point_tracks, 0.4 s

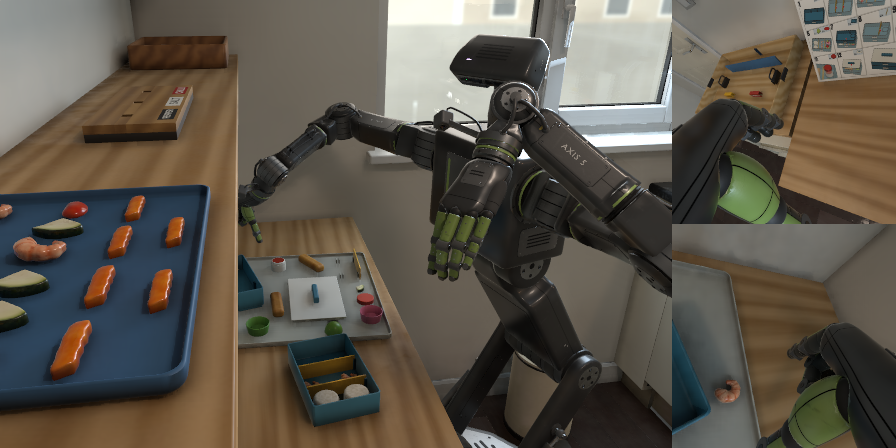R -259 28 1567, 0 92 39, -85 -21 48, 68, tips 15 -11 123, 15 102 125, 6 43 75, -10 40 66, -21 39 60. L 177 43 821, 1 92 39, 64 -31 71, 96, tips 15 12 123, 21 -106 124, 4 -106 125, -13 -107 122, -28 -104 102. Base. Camera 740, 0 -92 -40
0: (238.8, 192.7, 1.519)
1: (254.1, 236.7, 1.545)
2: (229.6, 229.9, 1.588)
3: (0.015, -0.011, 0.123)
4: (0.015, 0.102, 0.125)
5: (0.006, 0.043, 0.075)
6: (-0.010, 0.040, 0.066)
7: (-0.021, 0.039, 0.060)
10: (462.9, 173.8, 0.774)
11: (474.7, 239.3, 0.862)
12: (435.8, 266.8, 0.780)
13: (0.015, 0.012, 0.123)
14: (0.021, -0.106, 0.124)
15: (0.004, -0.106, 0.125)
16: (-0.013, -0.107, 0.122)
17: (-0.028, -0.104, 0.102)
base: (0.000, 0.000, 0.000)

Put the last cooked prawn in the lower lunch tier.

0: (238.4, 195.9, 1.518)
1: (251.4, 239.3, 1.548)
2: (231.5, 233.7, 1.583)
3: (0.015, 0.002, 0.124)
4: (0.015, 0.089, 0.125)
5: (0.006, 0.043, 0.074)
6: (-0.010, 0.040, 0.067)
10: (462.9, 173.8, 0.774)
11: (474.7, 239.3, 0.862)
12: (435.8, 266.7, 0.780)
base: (0.000, 0.000, -0.001)
